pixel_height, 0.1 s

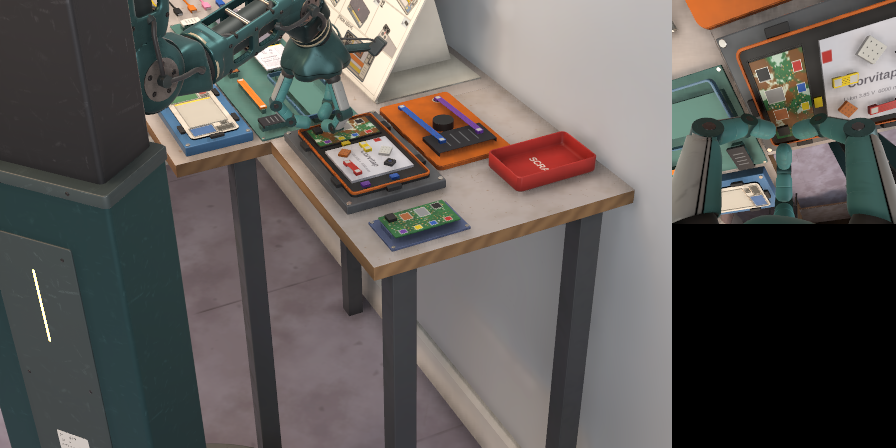R -56 804 1453, 0 100 0, -36 0 -93, 22, tips 0 -19 136, 17 10 136, -17 10 136. Base. Camera 836, -2 56 83, 100 4 0

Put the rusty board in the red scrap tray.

R318132020501503500501t500500500i500500500m499500500 B500500500
